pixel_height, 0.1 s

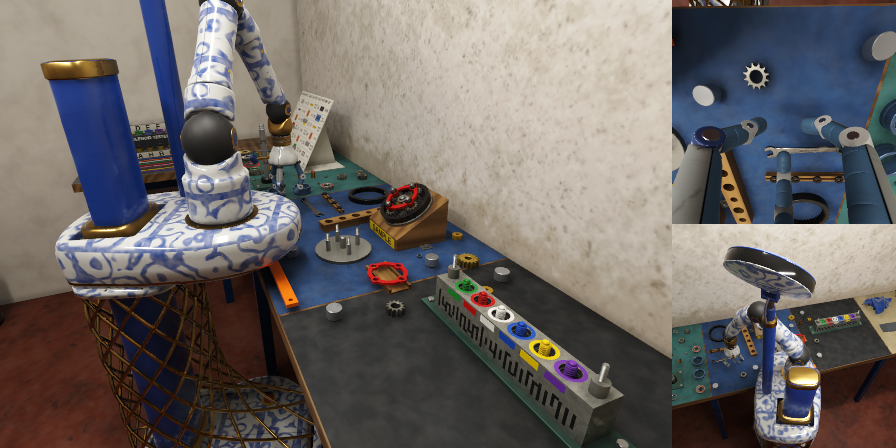R -174 419 1194, 0 100 -1, 17 1 99, 45, tips 0 -31 147, 26 15 146, -27 15 146. Base. Camera 509, -2 41 91, 100 4 0

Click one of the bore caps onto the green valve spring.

R270190082501501500501t500500500i500500500m500500500 B500500500
